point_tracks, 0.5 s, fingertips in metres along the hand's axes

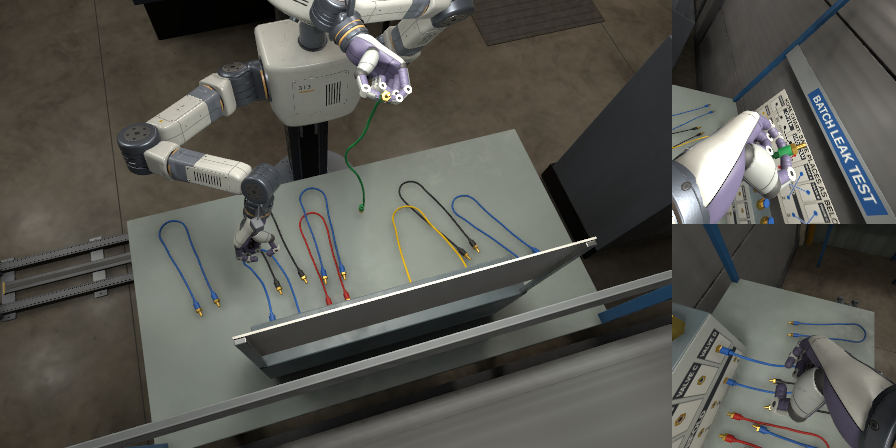R -177 86 1184, 42 66 62, -91 34 24, 14, tips 17 26 106, 17 68 108, 6 44 74, -10 40 66, -21 39 59. L 84 -212 842, -7 95 -29, -97 -13 -21, 3, tips 18 -33 106, 18 -57 109, 6 -46 63, -10 -43 55, -22 -42 50. Base. Camera 1350, 2 -39 -92
0: (237.5, 225.7, 1.109)
1: (270.0, 255.2, 1.180)
2: (257.9, 259.7, 1.188)
3 thumb: (0.017, 0.026, 0.106)
4 index: (0.017, 0.068, 0.108)
5 middle: (0.006, 0.044, 0.074)
6 ring: (-0.010, 0.040, 0.066)
7 little: (-0.021, 0.039, 0.059)
10: (384.9, 45.7, 0.877)
11: (376.3, 101.8, 0.840)
12: (388.6, 104.2, 0.845)
13 thumb: (0.018, -0.033, 0.106)
14 index: (0.018, -0.057, 0.109)
15 middle: (0.006, -0.046, 0.063)
16 ring: (-0.010, -0.043, 0.055)
17 little: (-0.022, -0.042, 0.050)
base: (0.000, 0.000, 0.000)

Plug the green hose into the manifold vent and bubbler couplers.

0: (274.1, 215.6, 1.108)
1: (303.5, 245.3, 1.181)
2: (290.9, 250.2, 1.188)
4 index: (0.017, 0.068, 0.107)
6 ring: (-0.010, 0.040, 0.067)
7 little: (-0.021, 0.040, 0.059)
10: (393.7, 63.4, 0.870)
11: (386.3, 121.0, 0.832)
12: (397.1, 123.0, 0.836)
13 thumb: (0.021, -0.052, 0.095)
14 index: (0.025, -0.034, 0.090)
16 ring: (-0.011, -0.043, 0.056)
17 little: (-0.021, -0.042, 0.051)
